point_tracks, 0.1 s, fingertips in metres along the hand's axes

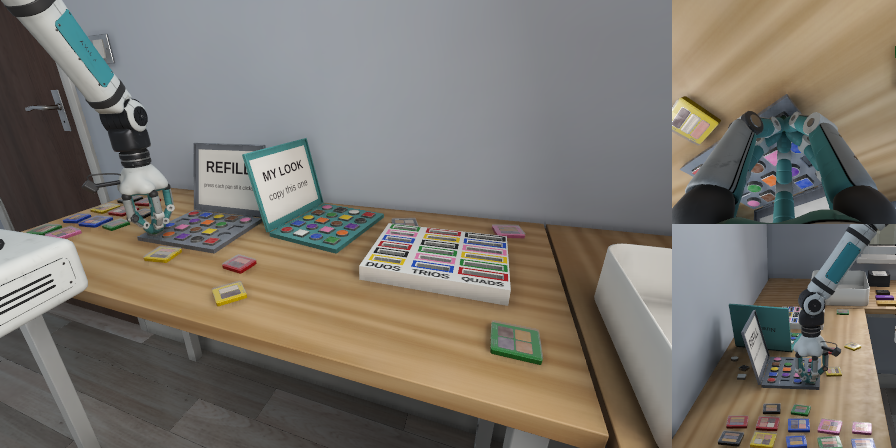R -433 6 834, 5 92 39, 38 -38 85, 4, tips 0 -10 145, 10 -4 145, 7 8 145, -5 8 145, -10 -3 145. Base. Camera 333, -4 -92 -38
0: (139.8, 176.5, 0.787)
1: (149.0, 227.4, 0.823)
2: (157.2, 223.5, 0.844)
3 thumb: (0.000, -0.010, 0.145)
4 index: (0.010, -0.004, 0.145)
5 middle: (0.007, 0.008, 0.145)
6 ring: (-0.005, 0.008, 0.145)
7 little: (-0.010, -0.003, 0.145)
base: (0.000, 0.000, 0.000)

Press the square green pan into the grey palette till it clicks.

0: (141.6, 173.7, 0.789)
1: (151.3, 224.4, 0.827)
2: (158.1, 221.3, 0.844)
3 thumb: (0.000, -0.004, 0.142)
4 index: (-0.001, 0.000, 0.139)
5 middle: (0.000, 0.000, 0.139)
6 ring: (0.001, -0.001, 0.139)
7 little: (0.000, 0.000, 0.139)
